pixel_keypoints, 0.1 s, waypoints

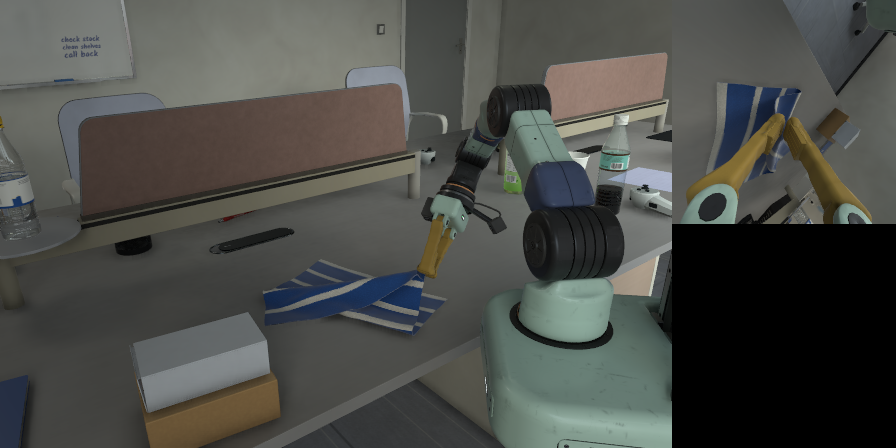R 158 77 875, -40 90 -18, -39 -34 -85, 2. Camera 471, -4 -93 -36

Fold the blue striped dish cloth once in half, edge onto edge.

R623490517601584522597579517
